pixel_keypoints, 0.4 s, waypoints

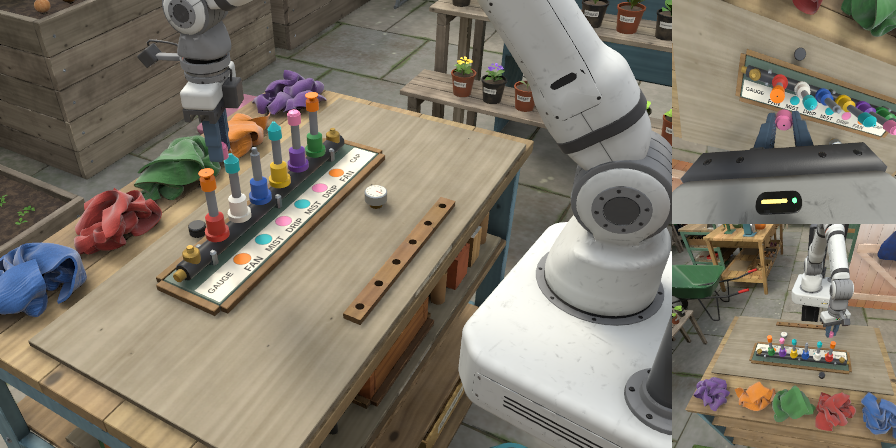R -179 -116 1039, 3 80 60, 17 -60 78, 22. Base. Camera 752, -4 -80 -61

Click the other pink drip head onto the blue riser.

R402251572408358576413350558 B500500500
